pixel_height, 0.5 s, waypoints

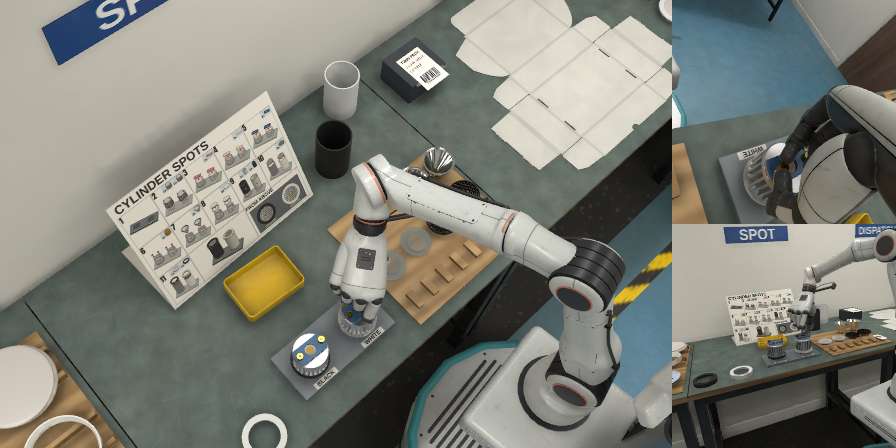R 128 1475 564, 0 100 0, -15 0 -99, 0, tips 24 51 154, 26 81 156, 9 63 92, -15 60 82, -31 58 74. Base. Camera 1566, 4 89 45, 100 -4 0

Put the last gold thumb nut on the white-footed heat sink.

R366299086500500500501t500503499i500497499m500500500r500500500l501500500
